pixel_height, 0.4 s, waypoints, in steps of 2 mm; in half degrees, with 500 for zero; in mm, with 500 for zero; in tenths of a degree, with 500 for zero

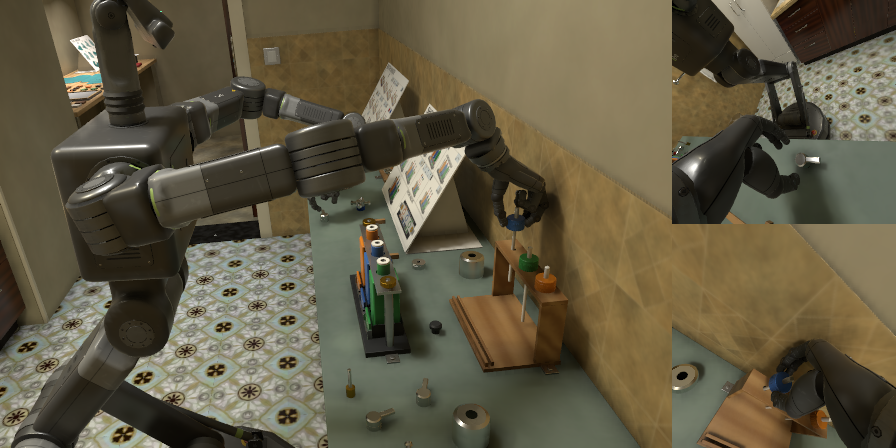R 308 450 912, 0 100 0, 100 0 9, 26, tips 15 26 124, 23 67 125, 6 68 125, -10 41 57, -22 41 51. L -68 592 1373, 0 100 0, 77 0 64, 46, tips 15 -17 124, 24 -77 126, 6 -77 125, -10 -40 66, -21 -39 60. Base. Camera 1470, -3 43 90, 100 7 0

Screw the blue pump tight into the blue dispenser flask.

R510174554500500500485t501510498i499495498m500494498r500502499l501499501 L325202439500500501501t500501500m500500500r500500500l500500499 B500500501
